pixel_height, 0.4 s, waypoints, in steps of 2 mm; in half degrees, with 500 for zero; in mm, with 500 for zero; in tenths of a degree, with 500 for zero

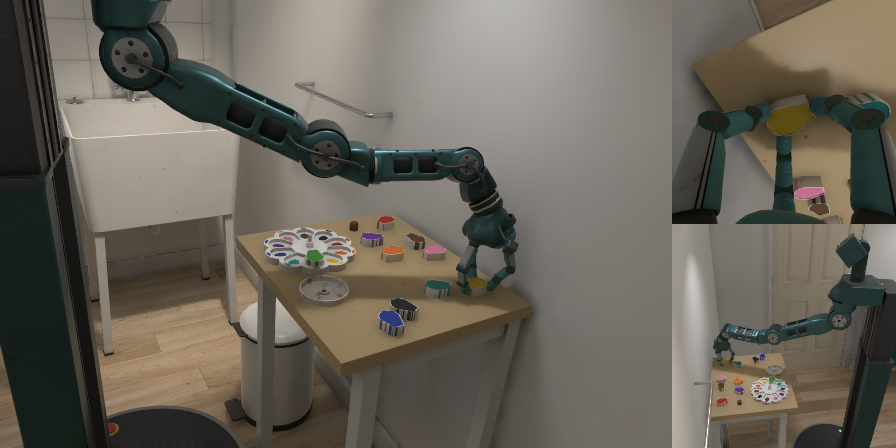R 324 520 931, 0 100 0, -93 0 36, 42, tips 0 -24 153, 33 19 153, -22 13 153. Base. Camera 1344, 3 41 91, 100 -7 0

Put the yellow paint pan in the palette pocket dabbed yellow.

R479273419500500500485t500510496i492495498m517490492
